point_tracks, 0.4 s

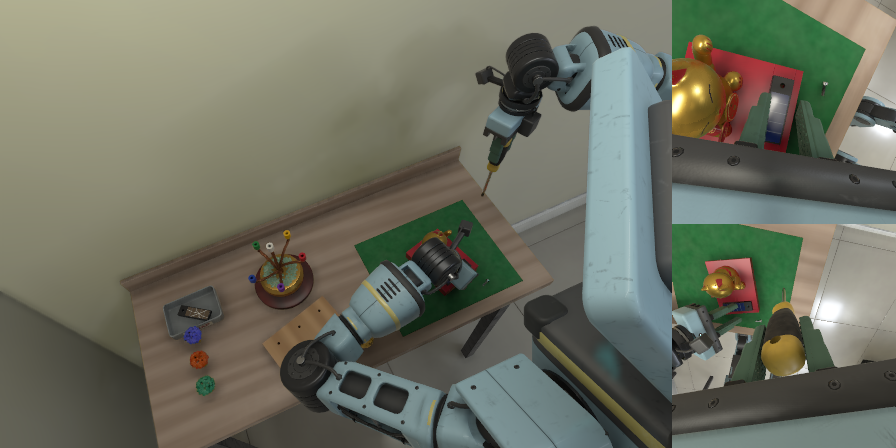R 335 -150 874, 7 54 84, 68 -64 35, 33. L 290 99 1002, 47 13 87, 63 64 -44, 28. Base. Camera 1769, -7 -53 -84
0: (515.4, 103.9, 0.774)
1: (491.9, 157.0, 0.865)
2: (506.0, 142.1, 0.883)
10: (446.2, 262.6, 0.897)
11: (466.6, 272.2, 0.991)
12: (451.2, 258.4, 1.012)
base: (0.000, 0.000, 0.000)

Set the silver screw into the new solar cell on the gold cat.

0: (515.5, 103.8, 0.774)
1: (494.4, 154.3, 0.868)
2: (503.8, 144.4, 0.880)
10: (475.4, 251.3, 0.889)
11: (482.0, 271.8, 0.988)
12: (466.9, 259.4, 1.007)
